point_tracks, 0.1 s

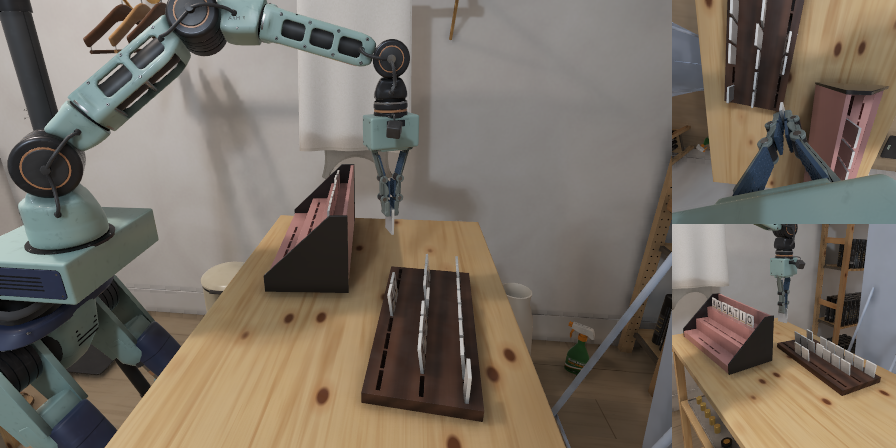R 111 -38 869, 4 93 36, -97 12 -20, 4. Base. Camera 482, -3 -92 -38
0: (389.3, 146.2, 0.826)
1: (394.5, 204.0, 0.872)
2: (383.5, 205.2, 0.867)
base: (0.000, 0.000, 0.000)

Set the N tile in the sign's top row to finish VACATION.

0: (381.3, 131.6, 0.814)
1: (384.8, 190.6, 0.863)
2: (377.1, 192.4, 0.853)
